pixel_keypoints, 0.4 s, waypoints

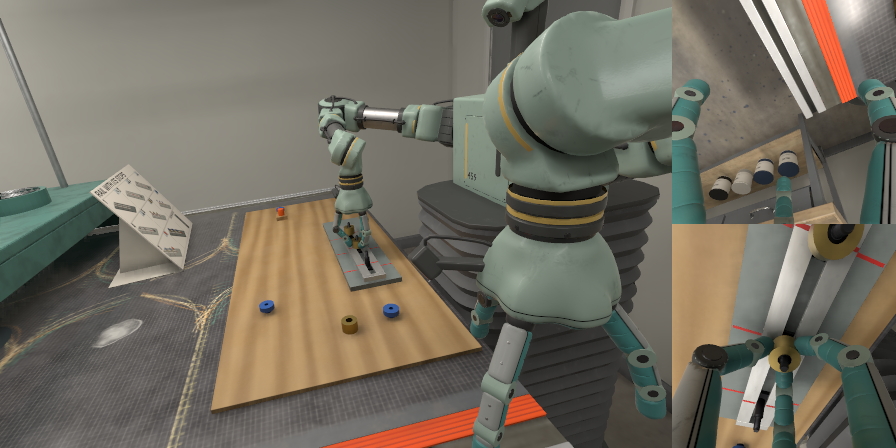R 56 45 933, 12 92 36, 99 -10 -5, 23, tips 0 -19 146, 17 10 146, -16 10 146. L 172 140 308, 12 93 36, -19 -34 92, 142, tips 0 82 147, 71 -41 147, -71 -41 147. Base. Camera 436, -12 -93 -36

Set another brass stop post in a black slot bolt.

R516460502510526502529523501t500497500i503502500m497501500 L708555500 B500500500
